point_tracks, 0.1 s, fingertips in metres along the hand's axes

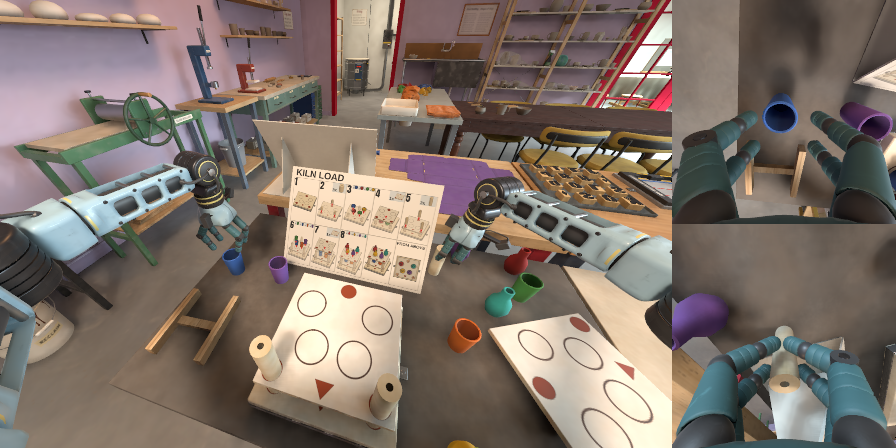R 314 88 630, -14 70 70, -58 52 -63, 1, tips 18 -10 128, 19 7 127, -19 22 131, -19 -21 131. L -298 51 622, 0 78 63, 100 6 -8, 55, tips 19 35 131, 19 -35 131, -19 -35 131, -19 35 131. Base. Camera 552, 0 -77 -63
0: (470.6, 224.8, 0.546)
1: (447.7, 252.1, 0.637)
2: (445.7, 256.7, 0.624)
3 thumb: (0.018, -0.010, 0.128)
4 index: (0.019, 0.007, 0.127)
5 middle: (-0.019, 0.022, 0.131)
6 ring: (-0.019, -0.021, 0.131)
10: (212.7, 205.8, 0.547)
11: (240.5, 242.4, 0.620)
12: (214.8, 240.5, 0.625)
13 thumb: (0.019, 0.035, 0.131)
14 index: (0.019, -0.035, 0.131)
15 middle: (-0.019, -0.035, 0.131)
16 ring: (-0.019, 0.035, 0.131)
base: (0.000, 0.000, 0.000)

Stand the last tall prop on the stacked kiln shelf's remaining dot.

0: (470.6, 224.8, 0.546)
1: (447.6, 252.3, 0.637)
2: (445.8, 256.6, 0.624)
3 thumb: (0.018, -0.008, 0.127)
4 index: (0.019, 0.003, 0.125)
5 middle: (-0.019, 0.001, 0.123)
6 ring: (-0.019, 0.000, 0.123)
10: (212.8, 205.8, 0.547)
11: (240.7, 242.4, 0.620)
12: (214.7, 240.5, 0.626)
13 thumb: (0.019, 0.036, 0.130)
14 index: (0.019, -0.036, 0.131)
15 middle: (-0.019, -0.036, 0.131)
16 ring: (-0.019, 0.036, 0.131)
